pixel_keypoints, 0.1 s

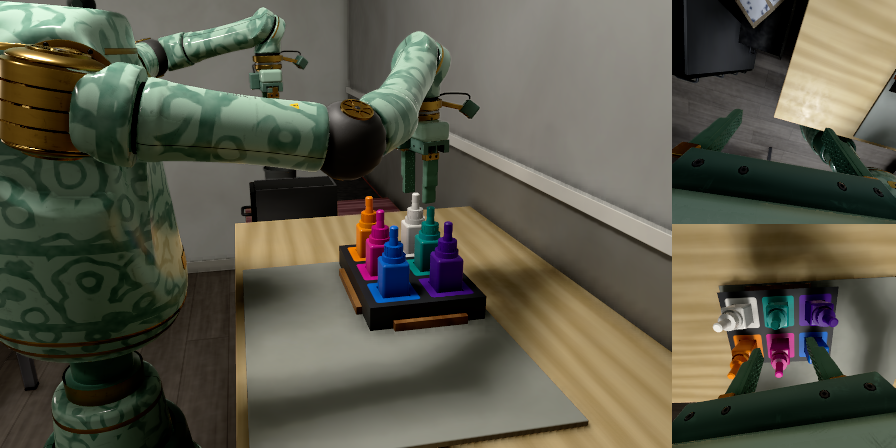R 140 -57 930, 3 94 33, 35 30 -89, 60. L -154 -247 1320, 3 95 33, 24 31 -92, 110. Base. Camera 449, -2 -94 -33

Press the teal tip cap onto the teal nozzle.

R566327472555429474577446471 L432268500439351500432340500
